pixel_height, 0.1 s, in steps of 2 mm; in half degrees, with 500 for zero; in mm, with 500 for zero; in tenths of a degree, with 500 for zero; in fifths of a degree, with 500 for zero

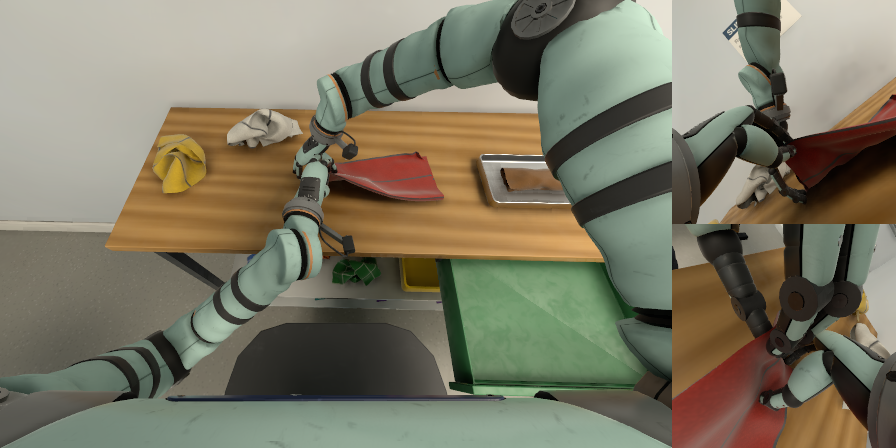R -37 484 382, 27 96 2, -96 27 -4, 53, tips 13 6 104, 18 72 105, 3 72 105. L -20 410 329, 16 70 70, -2 71 -71, 0, tips 14 -37 102, 17 -49 105, 3 -47 104. Base. Head 0 55. Camera 1355, 0 88 47, 100 0 0

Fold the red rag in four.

R320175436500500500499t500500500i500499500m500499500 L325174473500500500501t500494498i500507498m500502499
